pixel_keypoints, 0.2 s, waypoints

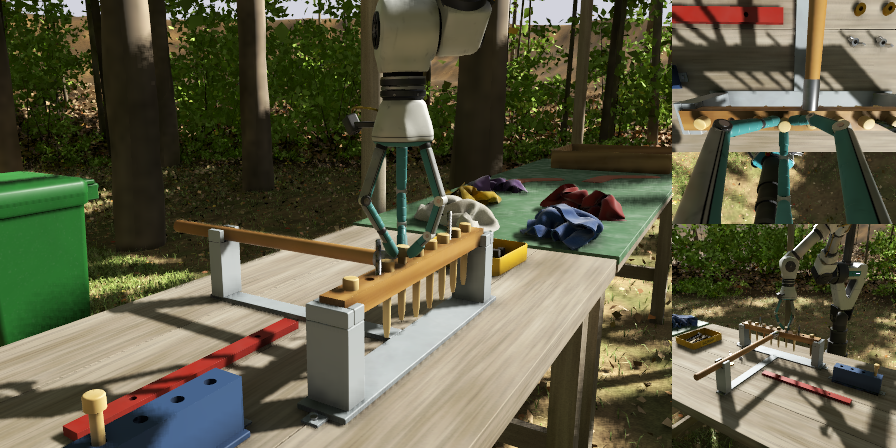R 92 34 826, 2 98 21, 90 -11 42, 14, tips 0 -13 198, 12 7 199, -12 7 199. Base. Camera 369, -1 -98 -21

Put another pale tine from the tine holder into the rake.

R565417502558547506571543499t500513496i482491493m518490492 B500500500
